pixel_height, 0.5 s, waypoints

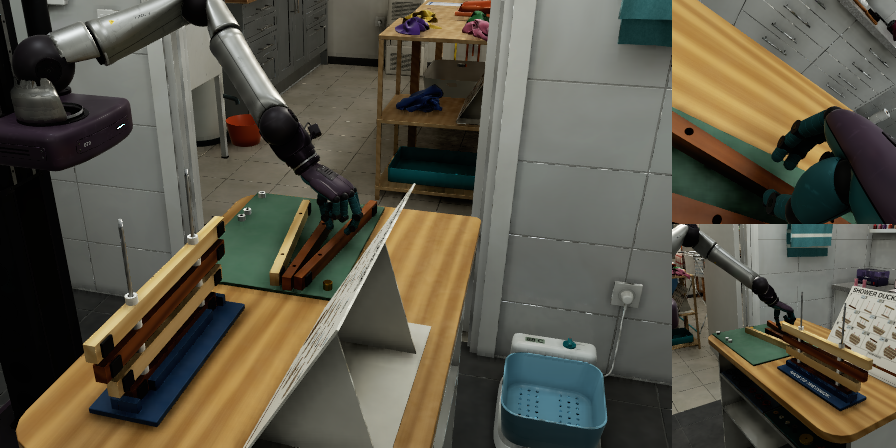R 6 630 1288, 5 100 -3, 91 -6 -41, 27, tips 15 26 124, 24 68 125, 6 68 126, -10 40 66, -22 39 60. Base. Camera 689, 0 44 90, 100 0 0

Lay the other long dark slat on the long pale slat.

R338235033500500500499t500500500i501500501m500500500r500500500l500500500 B500500500
